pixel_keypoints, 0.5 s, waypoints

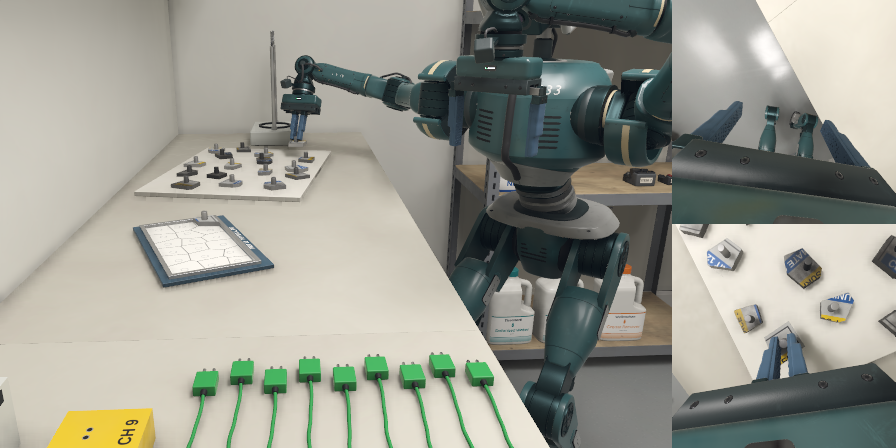R -117 -261 1798, -15 99 -7, -93 -11 35, 11. L 228 -119 885, 0 95 31, -75 -21 62, 110. Base. Camera 391, 0 -95 -31

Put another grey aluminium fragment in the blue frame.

R446314400437379403432378404 L661250500 B500500500
